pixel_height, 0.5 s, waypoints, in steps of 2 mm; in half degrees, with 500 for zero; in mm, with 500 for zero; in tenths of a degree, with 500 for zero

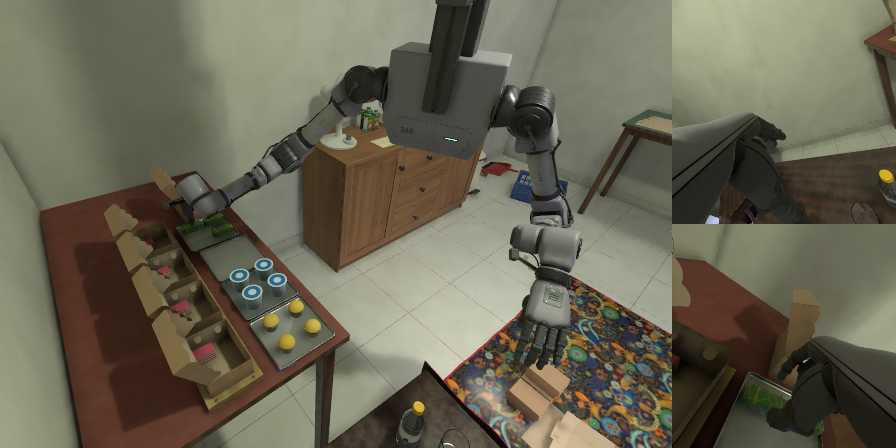R -481 714 980, -9 99 11, -50 -14 86, 23, tips 15 20 125, 23 73 126, 5 43 74, -11 40 66, -27 37 59. L 437 626 451, -8 98 -16, 42 18 89, 96, tips 15 12 123, 26 -105 124, 5 -106 125, -16 -106 122, -40 -102 103. Base. Camera 1583, 3 59 81, 100 -5 0

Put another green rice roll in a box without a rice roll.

R190218427500506501501t500500500i500500500m500500500r500500500l500500499 L522339478 B500500500
